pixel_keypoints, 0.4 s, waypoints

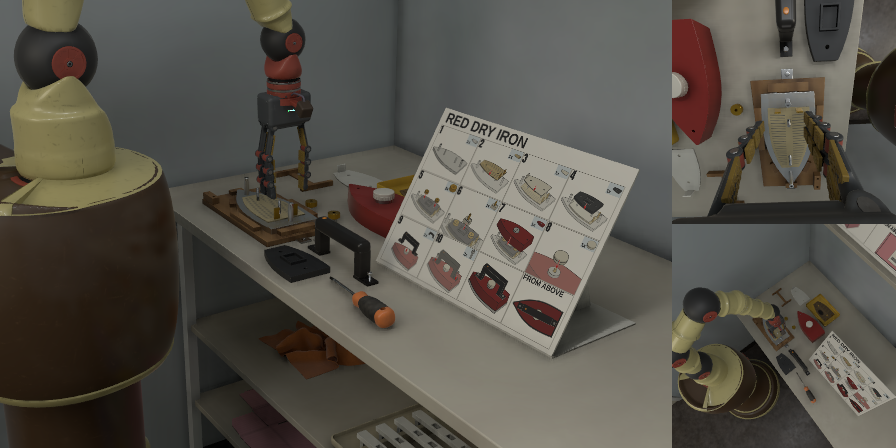R -97 -79 1852, 0 93 37, -84 20 -50, 64. Base. Camera 701, 1 -93 -37

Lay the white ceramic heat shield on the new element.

R478317576490398570467404579 B500500500
